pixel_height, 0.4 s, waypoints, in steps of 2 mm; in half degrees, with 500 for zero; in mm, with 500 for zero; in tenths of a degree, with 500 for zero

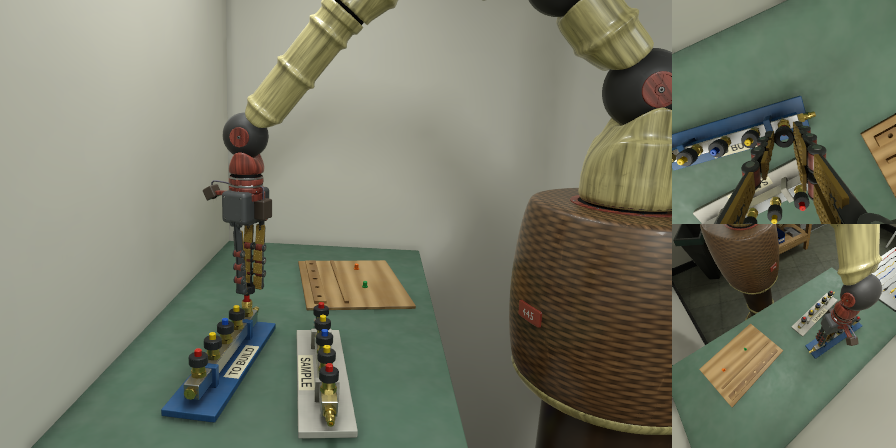R -159 373 1028, 1 100 0, 40 0 92, 27. Base. Camera 1333, 1 24 97, 100 -3 0

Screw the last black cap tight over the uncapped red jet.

R246281478500500500494 B500500500
